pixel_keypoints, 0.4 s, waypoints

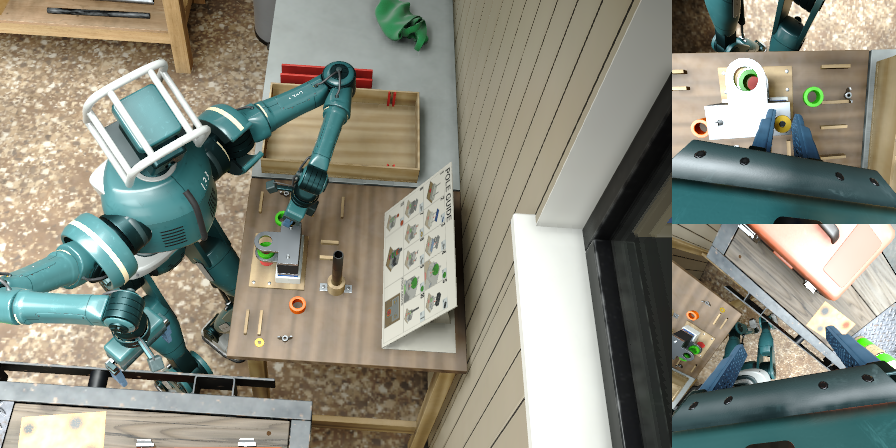R -380 267 1549, -4 54 84, -62 64 -44, 110. L -123 -16 2057, -32 43 84, 31 -79 52, 24. Base. Camera 1871, 4 -54 -84

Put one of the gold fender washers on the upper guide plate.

R298660500 L466463502455488500451501503 B500500500
